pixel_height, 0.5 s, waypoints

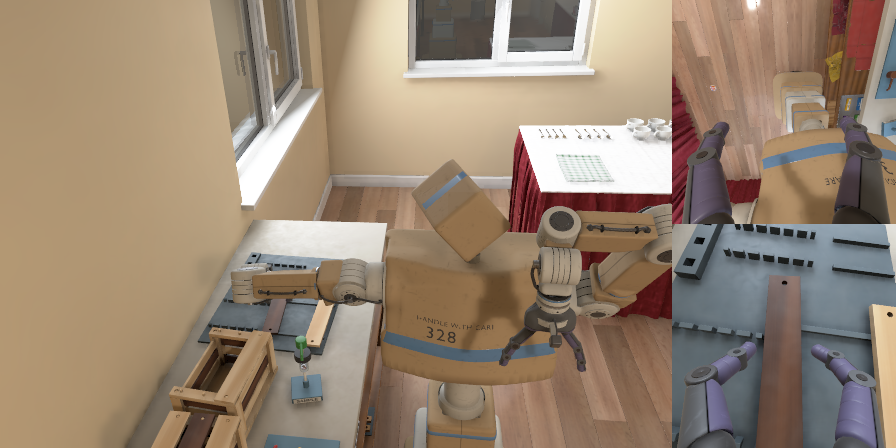R -283 1210 1571, 7 79 61, 99 0 -10, 64, tips 0 -41 146, 0 40 146. L 364 832 833, 0 100 0, -99 0 17, 126, tips 0 75 146, 0 -74 147. Base. Camera 1271, -3 50 86, 100 6 0

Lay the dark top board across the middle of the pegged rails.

R276305029500501500501t500500500i500501500 L542362439500500500500 B500500500
